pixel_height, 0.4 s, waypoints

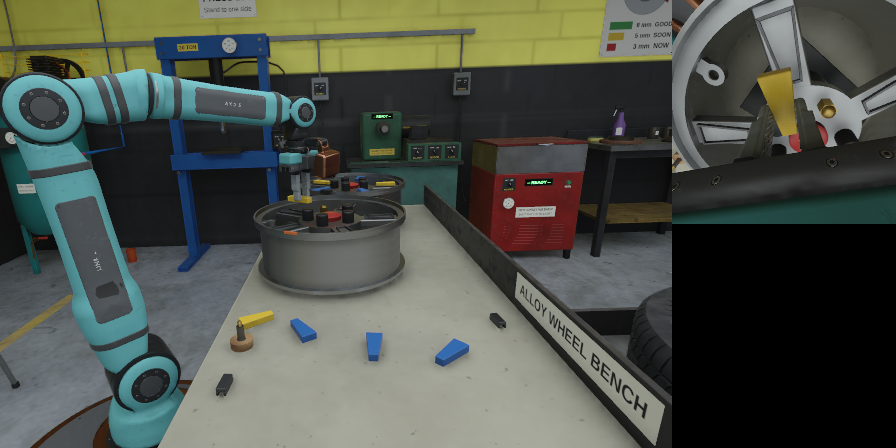R -104 232 1088, 0 100 -1, 64 0 77, 24. Base. Camera 435, -1 28 96, 100 3 0

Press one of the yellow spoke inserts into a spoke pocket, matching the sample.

R293201173501494501476
